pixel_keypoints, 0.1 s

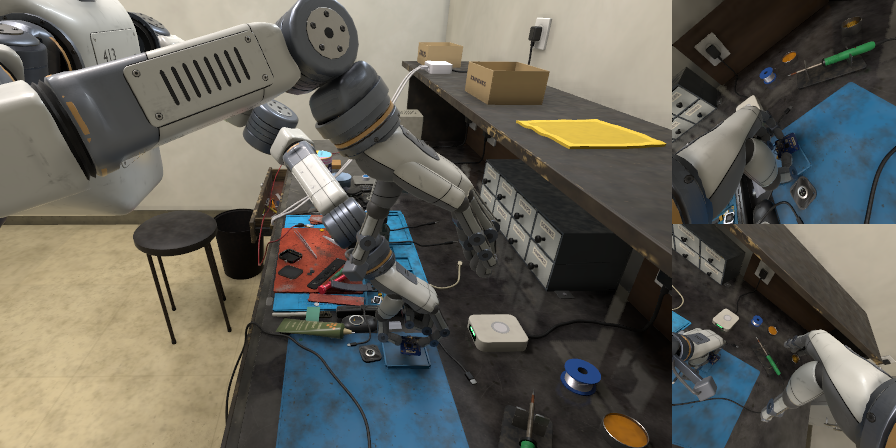R 82 30 423, 0 89 47, 100 -1 2, 96, tips 15 -12 123, 21 106 124, 4 106 125, -13 107 122, -28 104 102. L 115 193 655, -2 95 33, -99 -5 9, 14, tips 18 -27 106, 18 -67 108, 6 -45 64, -10 -42 57, -22 -41 53. Camera 506, 1 -89 -46

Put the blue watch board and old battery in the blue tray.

R592371500 L578578500565680499578682501t500498499i500503499m500500500r500500500l500500500
